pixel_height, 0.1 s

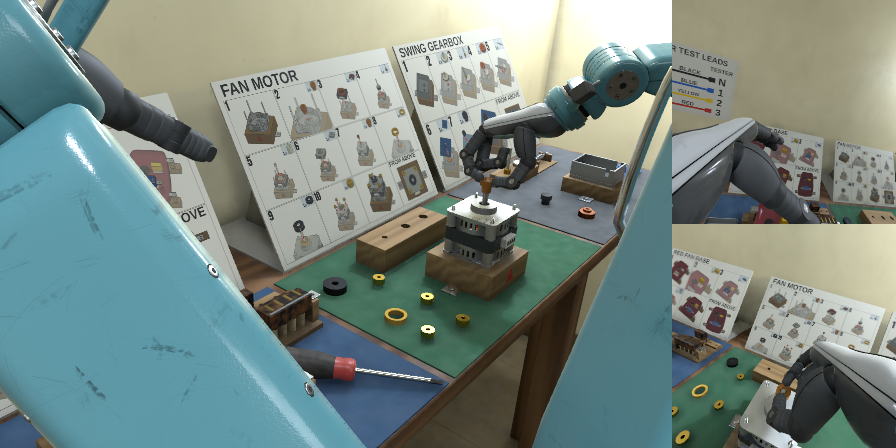R 220 340 836, -33 89 -31, -74 -4 68, 6, tips 18 32 107, 18 61 108, 7 45 62. L -130 112 371, 33 50 80, 89 13 -44, 96, tips 15 12 123, 21 -106 124, 4 -106 125. Base. Camera 484, 1 43 90, 100 -2 0

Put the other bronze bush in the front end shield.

R482198125500500500494t500503498i501494497m500500500 B500500500
